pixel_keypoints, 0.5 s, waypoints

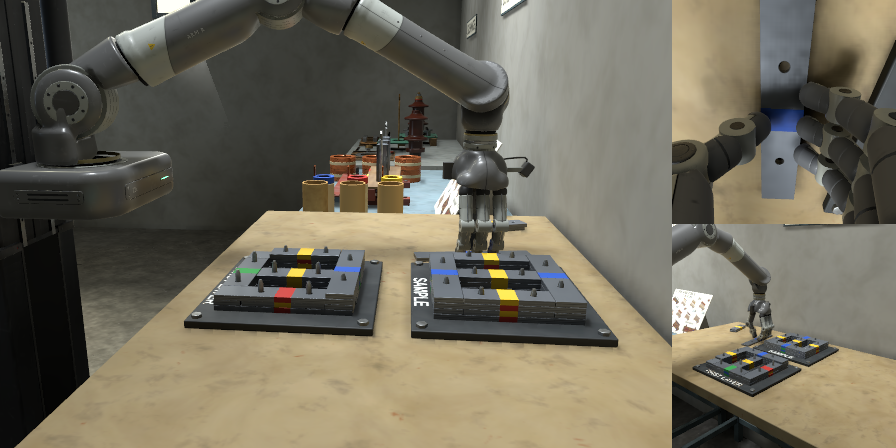R 260 34 1124, 0 97 24, 3 24 -97, 21, tips 0 -23 176, 30 21 178, 0 21 178, -30 21 178. Base. Camera 334, -1 -97 -24

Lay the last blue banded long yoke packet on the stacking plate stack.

R640435500634526498639533503t500505500i500495500m500495500r500495500 B500500500
